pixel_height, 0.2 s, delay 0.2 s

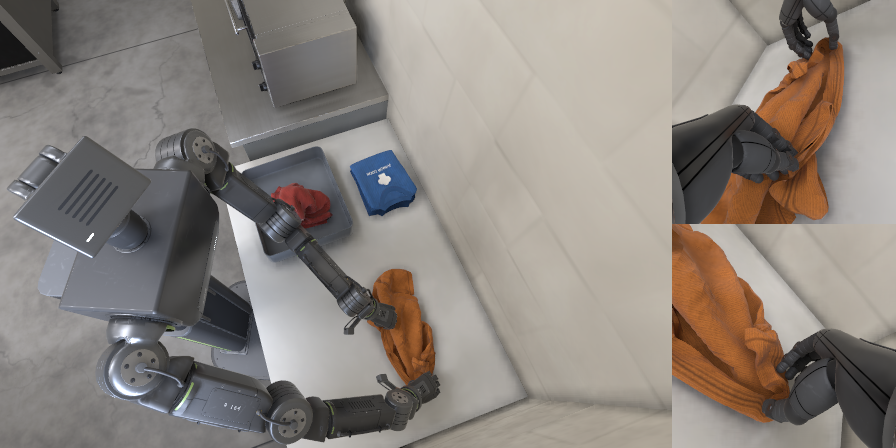R 182 1179 5, 5 100 2, 87 -6 48, 32, tips 13 17 104, 17 61 105, 3 62 105, -10 62 102, -23 64 92. L 85 1169 168, -1 100 0, -96 -1 28, 0, tips 14 -36 105, 18 -46 107, 4 -37 105, -10 -38 102, -23 -40 92. Base. Camera 1208, -5 92 40, 100 5 0

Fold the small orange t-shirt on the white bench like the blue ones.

R420381065500500500499t500500500i500500500m500500500r500500500l500499500 L382323039t508450462i496532481m502513492r500500500l500499500 B500500500
